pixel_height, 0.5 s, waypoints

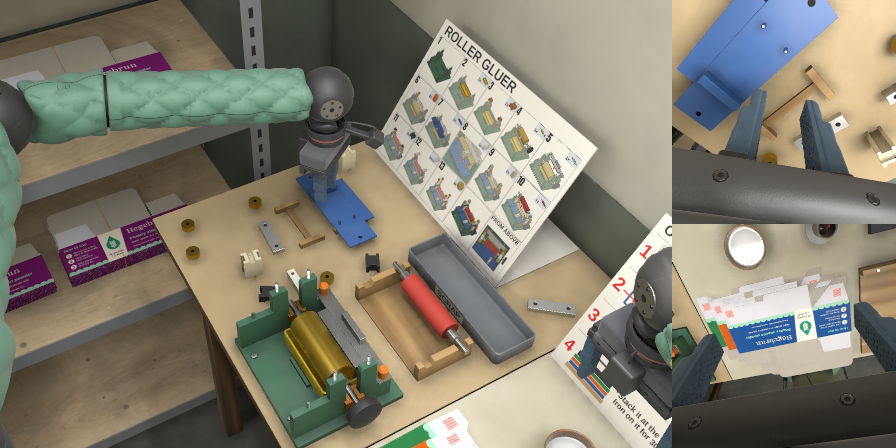R 335 800 476, 0 100 0, 49 0 -87, 110. L -6 1003 1037, 0 100 0, -42 0 -91, 30. Base. Camera 1103, 1 73 69, 100 -1 0

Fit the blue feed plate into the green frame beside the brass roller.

R623407303 L325173074500414500500 B500500500
